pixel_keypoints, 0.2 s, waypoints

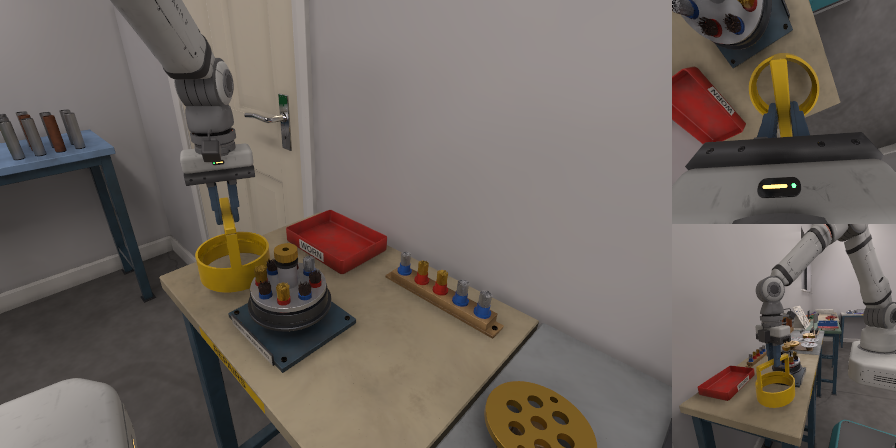R -195 -15 670, 1 88 47, -94 17 -28, 17. Base. Camera 1243, -1 -88 -47

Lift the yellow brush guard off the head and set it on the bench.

R382408515398500511387503518 B500500500
